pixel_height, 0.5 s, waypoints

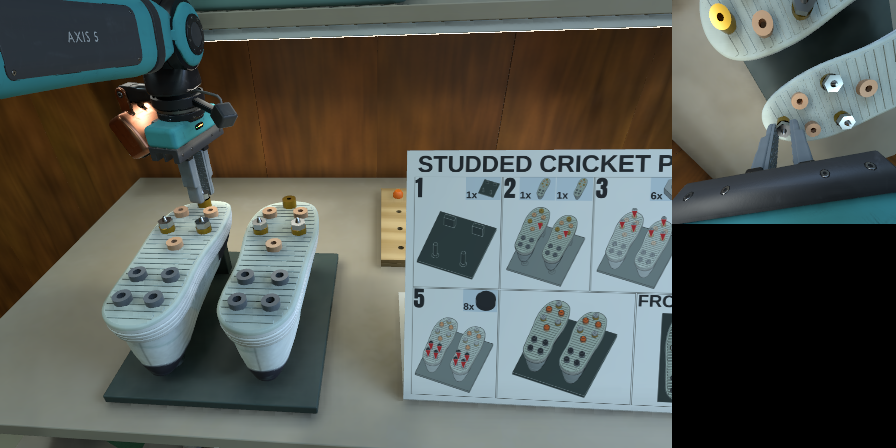R -223 316 583, 0 100 0, -33 0 -95, 17. Base. Camera 478, -3 55 83, 100 5 0

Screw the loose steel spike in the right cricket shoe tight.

R200189162500629500494 B500500500
